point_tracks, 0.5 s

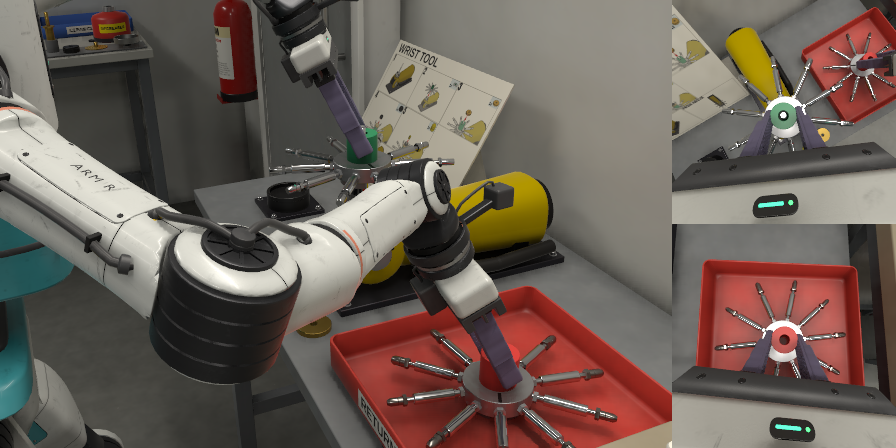R 192 163 833, 45 75 49, 25 42 -87, 41. L 37 -119 1021, 46 80 38, -1 44 -90, 41. Camera 581, -3 -90 -44
0: (461.1, 289.5, 0.774)
1: (486.8, 346.3, 0.859)
2: (510.2, 377.0, 0.806)
10: (321.6, 66.9, 0.975)
11: (361.0, 147.6, 0.993)
12: (360.2, 133.5, 1.048)

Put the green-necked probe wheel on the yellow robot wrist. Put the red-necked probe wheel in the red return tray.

0: (460.0, 288.2, 0.773)
1: (487.9, 347.4, 0.854)
2: (507.4, 373.0, 0.809)
10: (320.8, 85.7, 0.986)
11: (359.6, 160.1, 1.023)
12: (359.3, 154.9, 1.042)
